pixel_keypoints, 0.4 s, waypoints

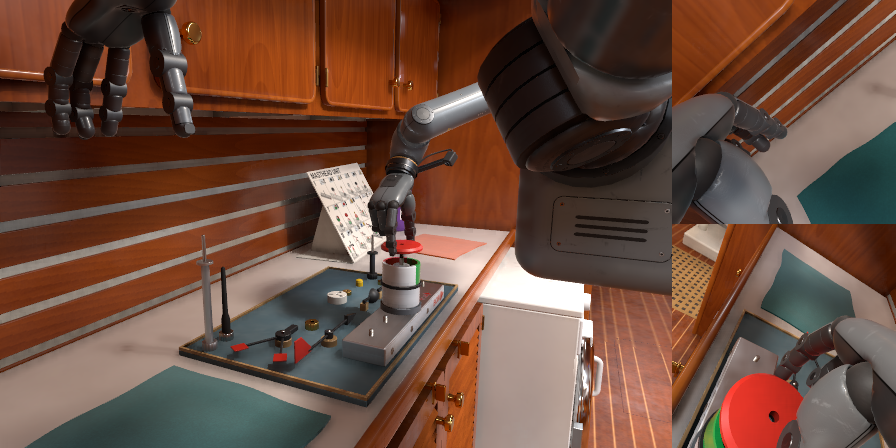R 118 37 911, 8 99 13, -60 15 -79, 53, tips 16 -5 124, 27 83 125, 6 45 64, -14 43 56. L -182 -93 436, 0 98 20, 87 10 -49, 96, tips 17 13 122, 29 -106 123, 6 -107 125, -18 -107 121. Base. Camera 390, -1 -98 -20

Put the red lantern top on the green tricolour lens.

R556442503567531496552540509t503519503i498481498m500500500r500500500 L289141500 B500500500
